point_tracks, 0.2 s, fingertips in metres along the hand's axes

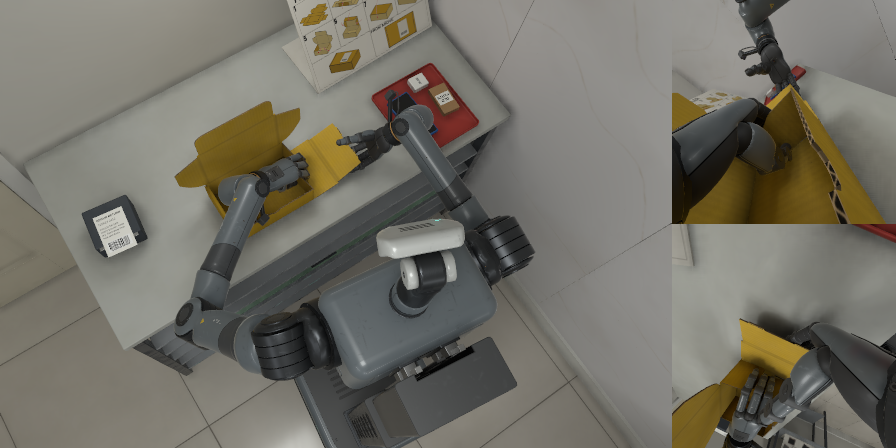R 18 -195 1654, -96 27 0, 7 26 96, 96, tips 17 -13 122, 29 106 123, 6 107 125, -18 107 121. L -110 -115 1680, 20 8 98, -78 61 11, 10, tips 19 -44 117, 26 -70 124, 6 -70 123, -17 -94 122. Base. Camera 1572, 4 -33 -94
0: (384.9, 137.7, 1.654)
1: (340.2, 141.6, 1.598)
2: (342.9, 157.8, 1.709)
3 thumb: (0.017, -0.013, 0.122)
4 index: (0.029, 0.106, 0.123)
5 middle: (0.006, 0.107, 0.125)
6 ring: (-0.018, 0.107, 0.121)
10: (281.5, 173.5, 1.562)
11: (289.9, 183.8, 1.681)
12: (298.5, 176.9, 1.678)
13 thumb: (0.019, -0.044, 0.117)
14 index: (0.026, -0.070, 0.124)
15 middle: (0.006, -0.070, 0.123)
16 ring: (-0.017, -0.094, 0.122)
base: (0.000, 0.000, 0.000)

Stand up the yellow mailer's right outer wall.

0: (381.2, 135.6, 1.653)
1: (336.4, 140.2, 1.598)
2: (339.8, 156.6, 1.709)
5 middle: (0.006, 0.108, 0.125)
6 ring: (-0.017, 0.106, 0.121)
10: (280.0, 174.3, 1.563)
11: (285.3, 187.1, 1.683)
12: (300.5, 174.9, 1.677)
13 thumb: (0.017, -0.024, 0.123)
14 index: (0.026, -0.074, 0.125)
15 middle: (0.006, -0.072, 0.125)
16 ring: (-0.017, -0.094, 0.121)
